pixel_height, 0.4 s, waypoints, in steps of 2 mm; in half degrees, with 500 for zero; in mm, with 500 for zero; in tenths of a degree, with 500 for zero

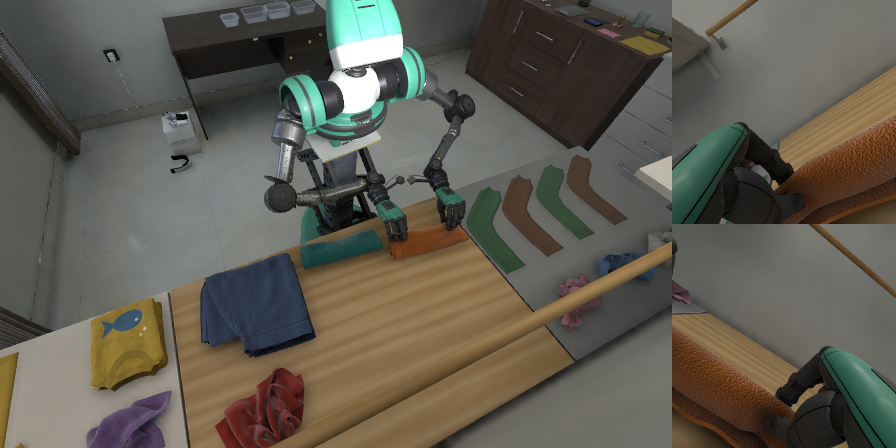R 234 882 616, 31 77 -56, 27 -63 -73, 7, tips 18 31 125, 21 53 127, 9 52 127, -13 48 122, -28 49 109. L 403 882 665, 13 77 -63, -27 64 72, 8, tips 18 -30 125, 22 -53 127, 9 -53 128, -12 -47 121, -28 -49 110. Base. Camera 1738, 1 80 61, 100 -1 0

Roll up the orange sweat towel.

R398233422495500498493t501539482i498476489m496486492r501496498l500500500 L443223421495500498492t501461482i496525488m496516491r501504498l500500500 B500500500
